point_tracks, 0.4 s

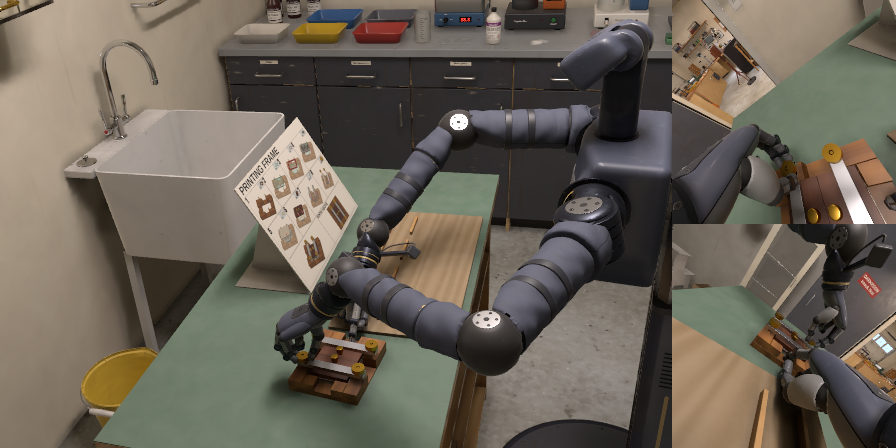R 45 229 1550, -5 98 19, -39 16 -91, 0, tips 33 78 94, 29 110 121, 5 40 64, -10 37 59, -22 38 54. L -64 254 1407, 9 87 49, 98 1 -20, 15, tips 18 -32 124, 24 -63 125, 6 -61 124, -10 -41 57, -21 -41 52. Base. Camera 966, -8 -86 -50
0: (359.3, 275.9, 1.527)
1: (357.7, 328.7, 1.559)
2: (354.2, 331.4, 1.541)
3: (0.033, 0.078, 0.094)
4: (0.029, 0.110, 0.121)
5: (0.005, 0.040, 0.064)
6: (-0.010, 0.037, 0.059)
7: (-0.022, 0.038, 0.054)
10: (294.8, 303.7, 1.348)
11: (310.7, 354.2, 1.404)
12: (293.1, 353.3, 1.410)
13: (0.018, -0.032, 0.124)
14: (0.024, -0.063, 0.125)
15: (0.006, -0.061, 0.124)
16: (-0.010, -0.041, 0.057)
17: (-0.021, -0.041, 0.052)
base: (0.000, 0.000, 0.000)

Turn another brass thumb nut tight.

0: (359.4, 282.4, 1.531)
1: (358.6, 333.7, 1.569)
2: (355.2, 336.9, 1.552)
4: (0.025, 0.084, 0.126)
6: (-0.010, 0.037, 0.058)
7: (-0.021, 0.038, 0.054)
10: (293.5, 304.7, 1.349)
11: (304.0, 356.8, 1.402)
12: (297.2, 352.4, 1.415)
13: (0.015, -0.053, 0.116)
14: (0.022, -0.050, 0.120)
15: (0.006, -0.052, 0.120)
16: (-0.010, -0.042, 0.056)
17: (-0.021, -0.042, 0.051)
